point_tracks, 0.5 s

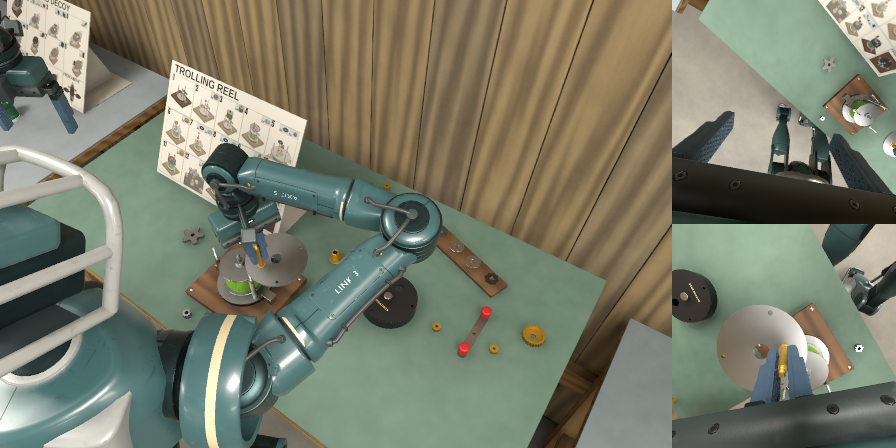R -144 57 977, 13 69 71, -84 45 -28, 10. L -517 -174 918, 3 65 76, 99 6 -9, 110. Base. Camera 990, -3 -64 -77
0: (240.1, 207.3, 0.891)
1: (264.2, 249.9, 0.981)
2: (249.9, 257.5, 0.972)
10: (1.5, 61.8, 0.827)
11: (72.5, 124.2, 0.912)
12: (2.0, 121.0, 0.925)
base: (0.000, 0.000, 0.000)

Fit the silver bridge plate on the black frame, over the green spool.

0: (198.0, 200.1, 0.938)
1: (224.8, 240.7, 1.029)
2: (216.0, 250.1, 1.015)
10: (1.1, 61.9, 0.827)
11: (72.2, 124.2, 0.912)
12: (1.8, 121.1, 0.925)
